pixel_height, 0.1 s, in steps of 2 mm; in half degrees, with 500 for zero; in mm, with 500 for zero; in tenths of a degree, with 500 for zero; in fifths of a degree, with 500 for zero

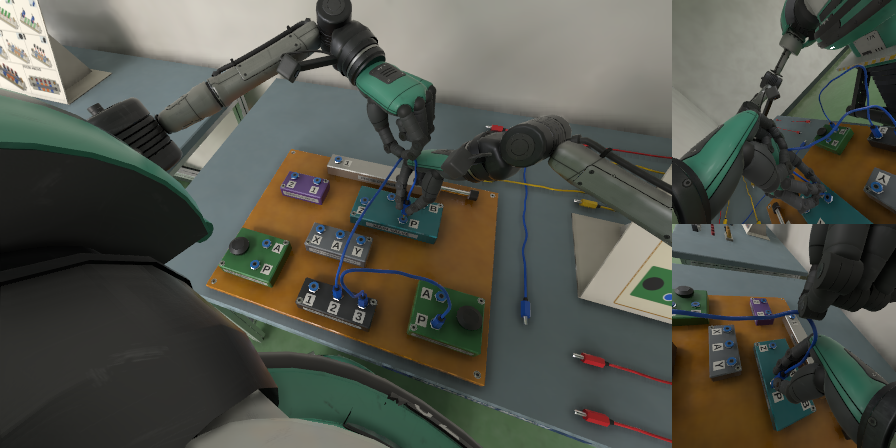R 105 422 318, -25 95 -16, -51 1 86, 4, tips 16 36 124, 24 52 125, 6 57 125, -10 41 56, -22 41 52. L 90 309 315, 30 88 -38, -53 48 69, 0, tips 18 -38 106, 19 -51 108, 7 -44 66, -10 -42 58, -22 -40 53. Base. Head 35 52. Camera 1315, -5 83 55, 100 5 0

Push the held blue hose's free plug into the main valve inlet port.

R406203446503500499496t502516494i497493497m499491496r500502499l500501499 L407159503t500497498i501504497m500500500r500500501l501500500 B500500500 E499499
